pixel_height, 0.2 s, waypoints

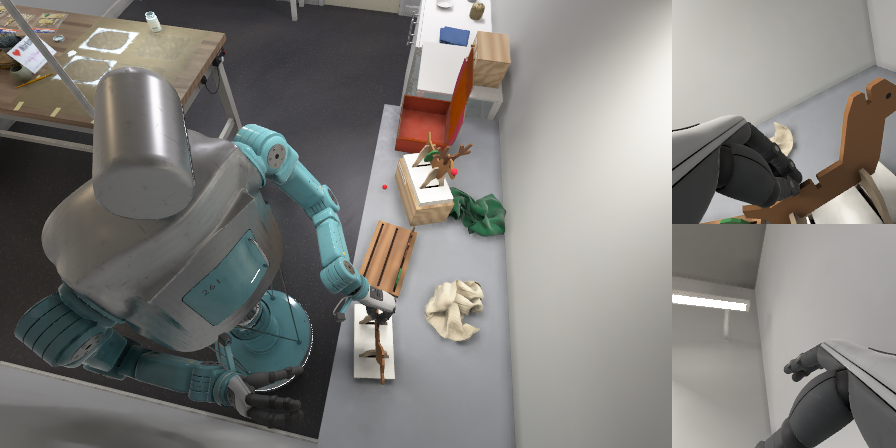R -66 680 50, 99 -4 15, 6 -80 -59, 96, tips 15 -12 123, 21 106 124, 4 106 125. L 131 935 241, 7 97 -22, -100 7 0, 0, tips 14 -42 124, 23 -49 125, 4 -49 125. Base. Camera 1108, 1 86 50, 100 -1 0

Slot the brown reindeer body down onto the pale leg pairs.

R295387428 L378328177500500500500t502485494i498509496m500506497 B500500500
